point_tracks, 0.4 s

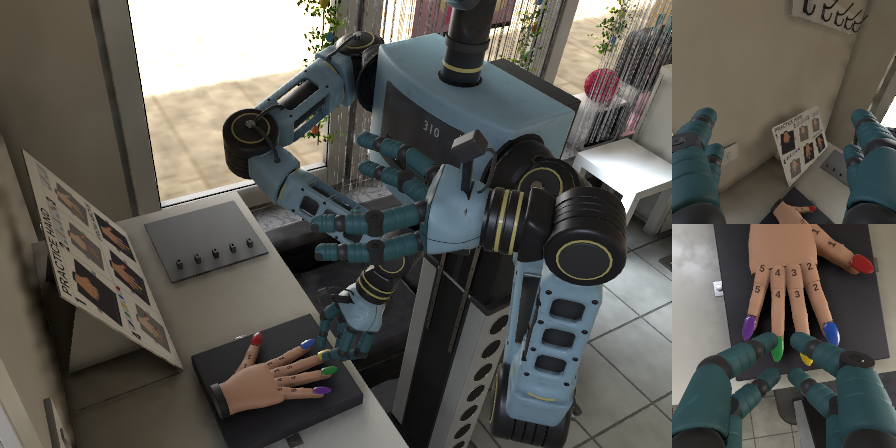R -3 214 1026, -44 77 45, -34 -61 71, 10, tips 19 -13 131, 19 13 131, -19 11 131, -19 -11 131. L 14 -30 595, -94 -18 29, 34 -66 67, 112, tips 19 66 131, 19 -66 131, -19 -66 131, -19 66 131. Base. Camera 1804, 6 -77 -63
0: (366.1, 297.6, 0.972)
1: (336.3, 354.4, 1.016)
2: (330.4, 341.2, 1.037)
3: (0.019, -0.013, 0.131)
4: (0.019, 0.013, 0.131)
5: (-0.019, 0.011, 0.131)
6: (-0.019, -0.011, 0.131)
10: (470.5, 214.4, 0.560)
11: (369.0, 153.8, 0.639)
12: (326.2, 237.7, 0.551)
13: (0.019, 0.066, 0.131)
14: (0.019, -0.066, 0.131)
15: (-0.019, -0.066, 0.131)
16: (-0.019, 0.066, 0.131)
base: (0.000, 0.000, 0.000)

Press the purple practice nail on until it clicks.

0: (351.7, 320.4, 0.941)
1: (318.6, 372.0, 0.993)
2: (316.6, 362.1, 1.009)
3: (0.019, -0.004, 0.131)
4: (0.019, 0.006, 0.131)
5: (-0.019, 0.004, 0.131)
6: (-0.019, -0.005, 0.131)
10: (470.7, 214.3, 0.560)
11: (369.1, 153.8, 0.639)
12: (326.3, 237.5, 0.551)
